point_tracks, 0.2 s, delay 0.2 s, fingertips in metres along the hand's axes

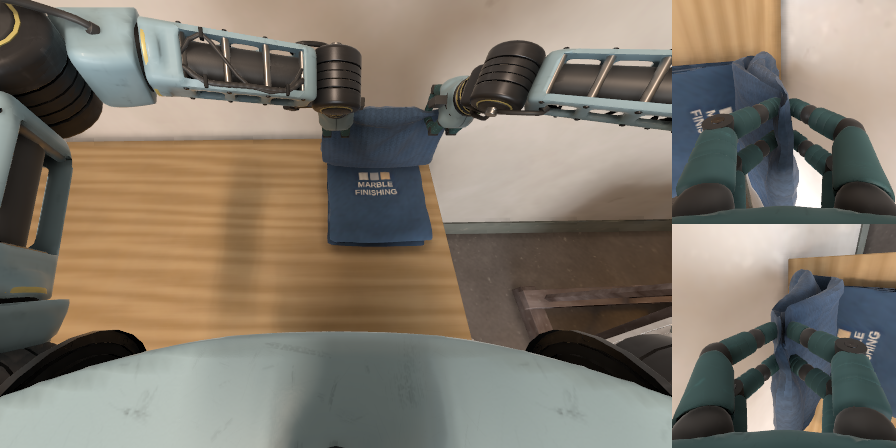R 221 -240 542, -1 -23 97, 1 97 23, 3, tips 18 -11 128, 19 8 128, -19 9 129, -19 -9 129. L 0 -235 541, 0 -22 97, -1 -97 -22, 0, tips 18 8 128, 19 -8 128, -19 -9 128, -19 9 129. Base. Head 0 62. Camera 635, 0 -47 -88
0: (464.6, 99.0, 0.425)
1: (436.6, 107.3, 0.539)
2: (435.7, 118.6, 0.544)
3 thumb: (0.018, -0.011, 0.128)
4 index: (0.019, 0.008, 0.128)
5 middle: (-0.019, 0.009, 0.129)
6 ring: (-0.019, -0.009, 0.129)
10: (335.0, 101.4, 0.424)
11: (334.8, 110.3, 0.539)
12: (334.9, 120.1, 0.543)
13 thumb: (0.018, 0.008, 0.128)
14 index: (0.019, -0.008, 0.128)
15 middle: (-0.019, -0.009, 0.128)
16 ring: (-0.019, 0.009, 0.129)
base: (0.000, 0.000, 0.000)
head: (0.000, 1.081)

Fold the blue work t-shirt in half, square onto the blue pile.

0: (462.0, 123.8, 0.435)
1: (434.7, 129.9, 0.550)
2: (434.1, 139.3, 0.554)
3 thumb: (0.019, 0.014, 0.113)
4 index: (0.019, -0.028, 0.099)
5 middle: (-0.019, -0.028, 0.099)
6 ring: (-0.019, 0.029, 0.098)
10: (335.7, 125.5, 0.432)
11: (335.2, 132.1, 0.549)
12: (335.3, 141.6, 0.552)
13 thumb: (0.019, -0.016, 0.112)
14 index: (0.019, 0.028, 0.099)
15 middle: (-0.019, 0.028, 0.099)
16 ring: (-0.019, -0.029, 0.098)
head: (-0.002, 1.079)
